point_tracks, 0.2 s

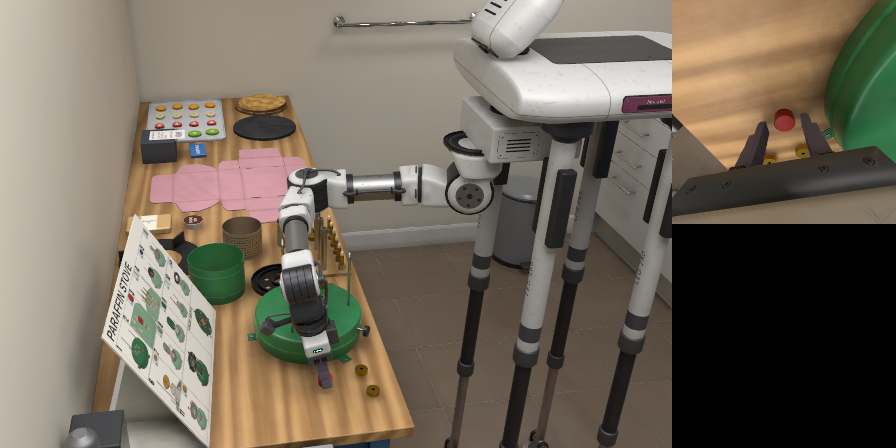R -24 298 1452, 19 84 51, -18 -48 86, 45. Base. Camera 1768, 1 -88 -48
0: (310.8, 325.9, 1.391)
1: (325.9, 382.9, 1.425)
2: (320.5, 361.6, 1.480)
base: (0.000, 0.000, 0.000)

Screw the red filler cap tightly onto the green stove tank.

0: (310.9, 329.3, 1.395)
1: (325.9, 386.1, 1.428)
2: (320.5, 364.7, 1.484)
